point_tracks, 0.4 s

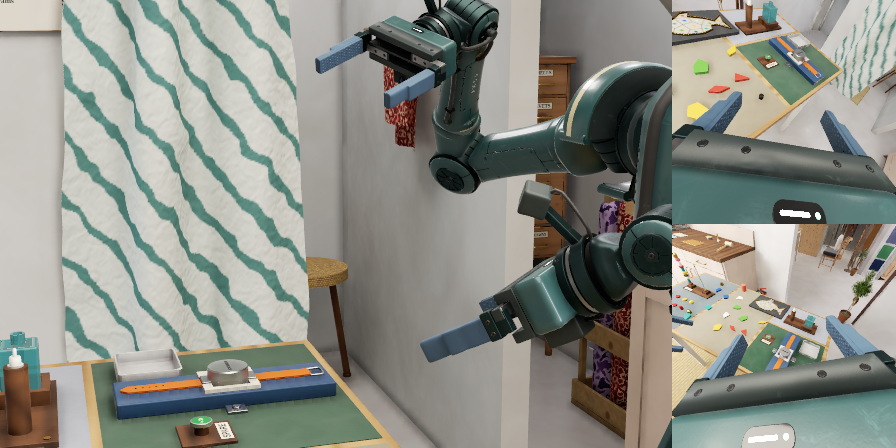R 27 -177 1230, -73 46 -51, -69 -43 58, 110. L 123 96 946, -70 38 61, 56 -24 79, 110. Base. Camera 433, -1 -98 -19
0: (423.8, 42.5, 1.292)
1: (395.4, 97.6, 1.192)
2: (321.2, 60.5, 1.268)
10: (573.6, 281.9, 0.873)
11: (495.6, 304.2, 0.997)
12: (432.8, 348.7, 0.894)
base: (0.000, 0.000, 0.000)

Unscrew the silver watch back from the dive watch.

0: (425.9, 41.8, 1.293)
1: (397.5, 96.5, 1.193)
2: (323.4, 59.4, 1.269)
10: (576.0, 280.3, 0.874)
11: (497.5, 302.7, 0.998)
12: (435.0, 346.6, 0.895)
base: (-0.003, 0.000, 0.000)
